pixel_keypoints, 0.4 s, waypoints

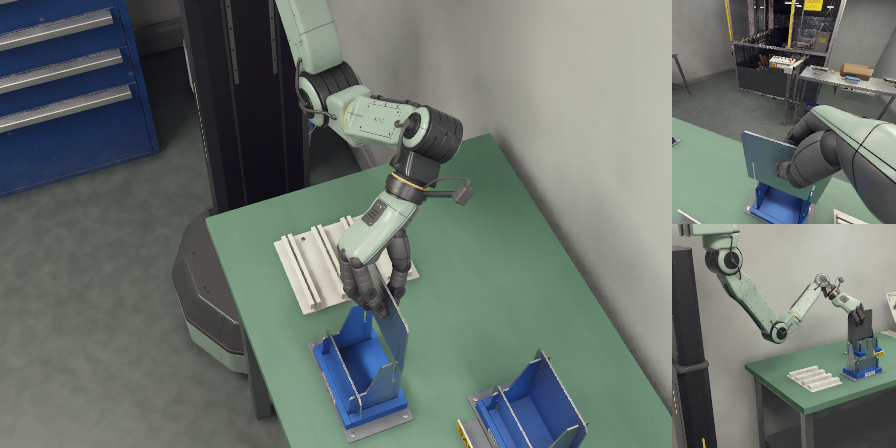R 72 119 1361, 16 88 44, -91 31 -27, 0, tips 20 46 148, 28 63 150, 6 63 149, -16 62 145. Camera 1442, 1 -58 -82

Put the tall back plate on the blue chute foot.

R536519508554619509540627508t503519493i498490496m500497499r500497499
